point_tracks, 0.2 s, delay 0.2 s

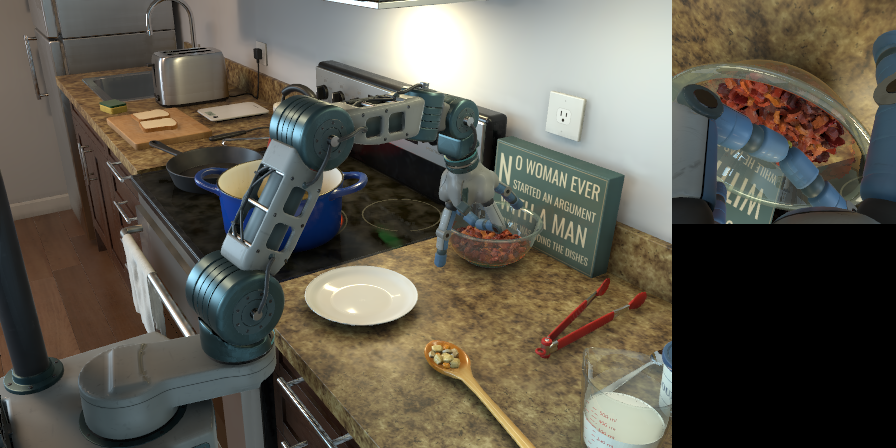R 279 15 1229, 31 76 56, -52 -36 77, 0, tips 0 -9 127, 102 0 154, 0 9 127, -102 0 154. Camera 603, -1 -91 -42
0: (466.4, 181.2, 1.162)
1: (482.1, 232.7, 1.221)
2: (474.9, 228.9, 1.237)
3: (0.000, -0.009, 0.127)
4: (0.102, 0.000, 0.154)
5: (0.000, 0.009, 0.127)
6: (-0.102, 0.000, 0.154)

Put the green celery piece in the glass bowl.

0: (465.2, 184.6, 1.164)
1: (482.0, 235.1, 1.224)
2: (474.7, 231.3, 1.240)
3: (0.000, -0.008, 0.126)
5: (0.000, 0.006, 0.124)
